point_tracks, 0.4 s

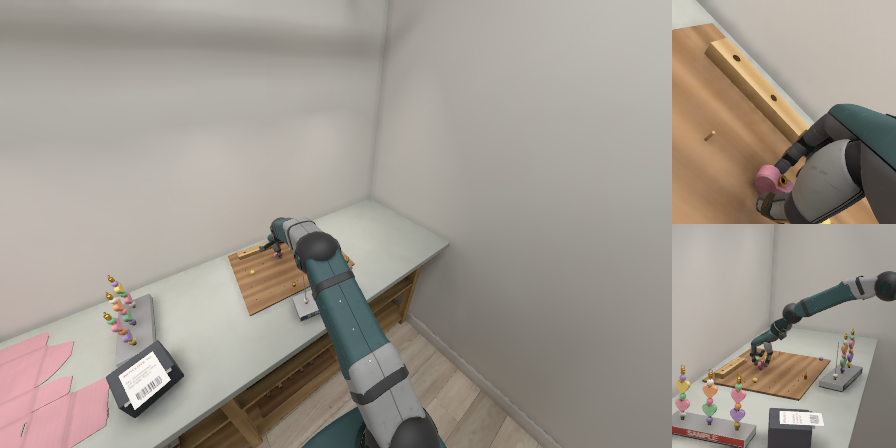R -258 130 998, 6 80 60, -55 -47 69, 13, tips 15 27 124, 16 67 126, 7 43 74. Base. Camera 717, 0 -82 -57
0: (270.9, 231.4, 0.926)
1: (278.5, 254.4, 0.987)
2: (275.7, 250.2, 1.009)
3: (0.015, 0.027, 0.124)
4: (0.016, 0.067, 0.126)
5: (0.007, 0.043, 0.074)
base: (0.000, 0.000, 0.000)

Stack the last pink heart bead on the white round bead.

0: (270.8, 231.4, 0.926)
1: (278.1, 253.7, 0.990)
2: (276.1, 250.8, 1.006)
3: (0.015, 0.033, 0.124)
4: (0.016, 0.059, 0.126)
5: (0.006, 0.043, 0.074)
